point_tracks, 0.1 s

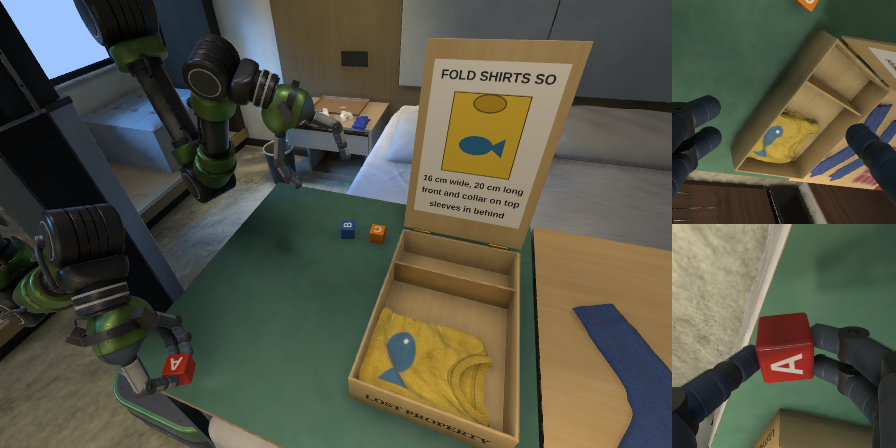R -248 218 518, 31 71 63, -9 -63 77, 29, tips 0 -22 144, 12 24 146, -12 24 146. L -31 -108 628, 46 75 47, 88 -44 -15, 84, tips 0 51 145, 12 -50 147, -12 -50 147. Base. Camera 607, -7 -75 -66
0: (117.8, 323.9, 0.443)
1: (169.0, 381.0, 0.499)
2: (177.8, 350.4, 0.537)
3: (0.000, -0.022, 0.144)
4: (0.012, 0.024, 0.146)
5: (-0.012, 0.024, 0.146)
10: (284.3, 105.5, 0.571)
11: (343.3, 151.5, 0.620)
12: (294.0, 177.7, 0.636)
13: (0.000, 0.051, 0.145)
14: (0.012, -0.050, 0.147)
15: (-0.012, -0.050, 0.147)
base: (0.000, 0.000, 0.000)

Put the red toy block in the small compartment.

0: (133.5, 349.4, 0.401)
1: (192.4, 396.9, 0.469)
2: (192.6, 373.8, 0.494)
3: (0.000, -0.002, 0.136)
4: (0.012, 0.006, 0.140)
5: (-0.012, 0.006, 0.140)
10: (284.1, 105.4, 0.571)
11: (343.2, 151.3, 0.620)
12: (293.7, 177.7, 0.636)
13: (0.000, 0.052, 0.145)
